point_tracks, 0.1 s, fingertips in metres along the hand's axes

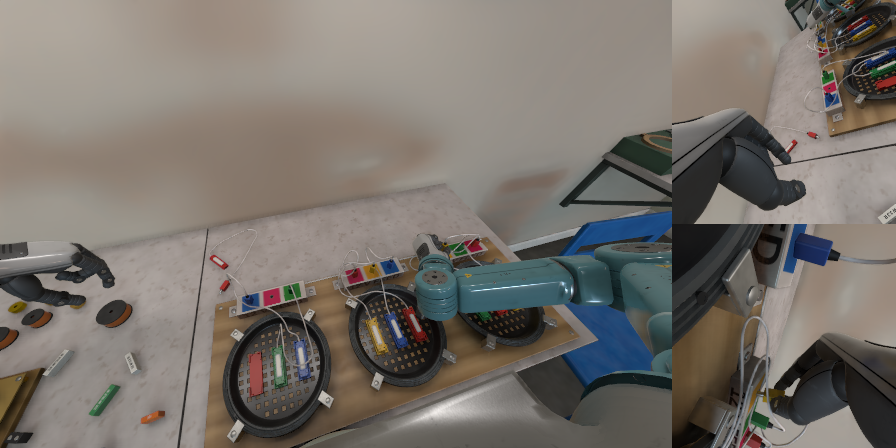R 277 62 581, 79 1 61, -44 -69 58, 0, tips 12 38 124, 15 60 126, 7 45 63. L -413 112 378, 0 67 74, -69 54 -48, 14, tips 15 -26 124, 15 -67 126, 6 -44 74. Base. Head -16 48. Camera 524, 0 -67 -74
0: (415.4, 250.1, 0.508)
1: (444.7, 250.0, 0.575)
2: (439.2, 244.2, 0.587)
3 thumb: (0.012, 0.038, 0.124)
4 index: (0.015, 0.060, 0.126)
5 middle: (0.007, 0.045, 0.063)
10: (14.4, 247.5, 0.289)
11: (77.8, 296.3, 0.370)
12: (102.3, 282.6, 0.386)
13 thumb: (0.015, -0.026, 0.124)
14 index: (0.015, -0.067, 0.126)
15 middle: (0.006, -0.044, 0.074)
base: (0.000, 0.000, 0.000)
head: (-0.277, 0.836)

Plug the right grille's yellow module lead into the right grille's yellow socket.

0: (416.0, 251.2, 0.510)
1: (445.2, 251.2, 0.578)
2: (439.6, 245.4, 0.590)
3 thumb: (0.016, 0.055, 0.118)
4 index: (0.019, 0.039, 0.118)
5 middle: (0.007, 0.045, 0.064)
10: (15.0, 247.0, 0.289)
11: (78.5, 295.8, 0.370)
12: (102.5, 282.4, 0.386)
13 thumb: (0.015, -0.027, 0.124)
14 index: (0.016, -0.067, 0.125)
head: (-0.274, 0.836)
